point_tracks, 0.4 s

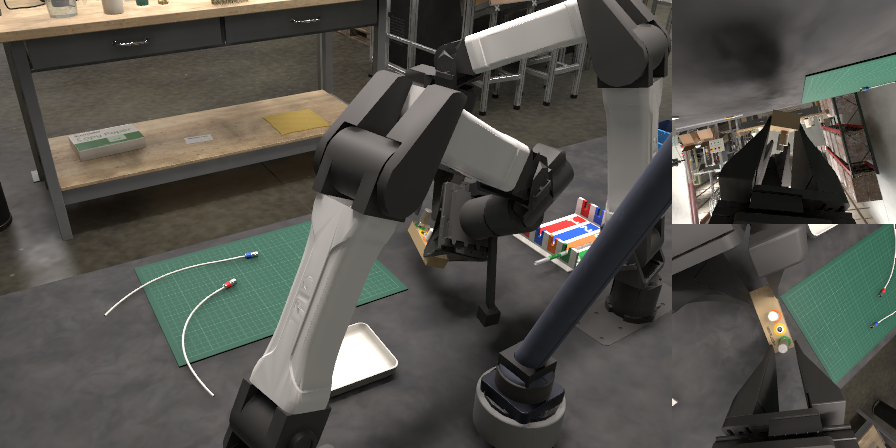R 143 -21 999, -33 93 18, -93 -28 -26, 27. L 153 46 955, -39 11 91, -91 -20 -37, 31. Camera 581, -1 -86 -51
0: (453.8, 136.7, 0.977)
1: (439.3, 213.7, 1.005)
2: (412.8, 205.2, 0.993)
10: (485.8, 247.8, 0.846)
11: (422.4, 250.7, 0.946)
12: (451.4, 256.9, 0.964)

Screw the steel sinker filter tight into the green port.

0: (437.6, 134.0, 0.959)
1: (431.1, 207.0, 1.015)
2: (416.0, 211.7, 0.979)
10: (485.8, 247.8, 0.846)
11: (425.3, 251.3, 0.947)
12: (448.7, 256.3, 0.963)
